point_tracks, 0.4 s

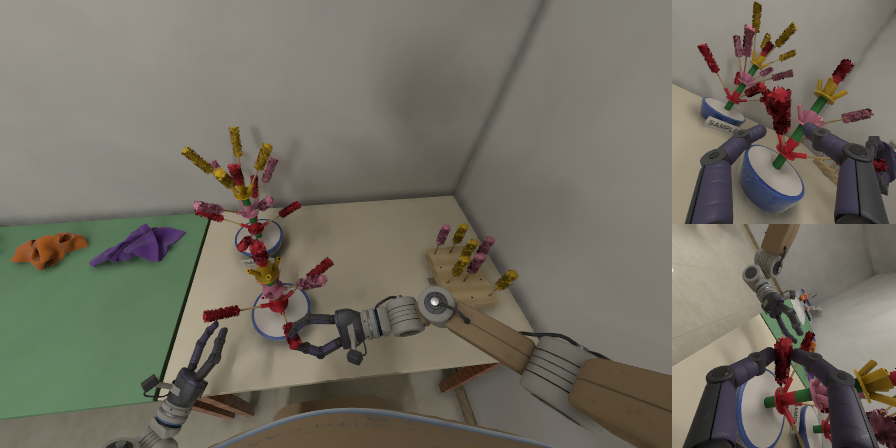R -85 248 551, -97 24 8, -25 -92 -30, 14, tips 0 -16 145, 0 14 145. L -275 248 594, 36 -85 39, 67 -6 -74, 41, tips 0 29 146, 0 -28 146. Base. Head -6 49. Camera 763, 0 -66 -75
0: (349.8, 327.1, 0.540)
1: (297.9, 344.5, 0.556)
2: (293.1, 332.0, 0.545)
3: (0.000, -0.016, 0.145)
4: (0.000, 0.014, 0.145)
10: (186.3, 386.6, 0.547)
11: (221.2, 333.2, 0.571)
12: (212.6, 326.7, 0.617)
13: (0.000, 0.029, 0.146)
14: (0.000, -0.028, 0.146)
base: (0.000, 0.000, 0.000)
head: (-0.100, 0.849)

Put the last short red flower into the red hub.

0: (349.6, 326.9, 0.541)
1: (298.2, 345.6, 0.557)
2: (292.5, 330.6, 0.545)
3: (0.000, -0.021, 0.145)
4: (0.000, 0.019, 0.145)
10: (186.2, 386.7, 0.546)
11: (221.2, 333.3, 0.571)
12: (212.6, 326.8, 0.616)
13: (0.000, 0.030, 0.146)
14: (0.000, -0.029, 0.146)
head: (-0.102, 0.850)
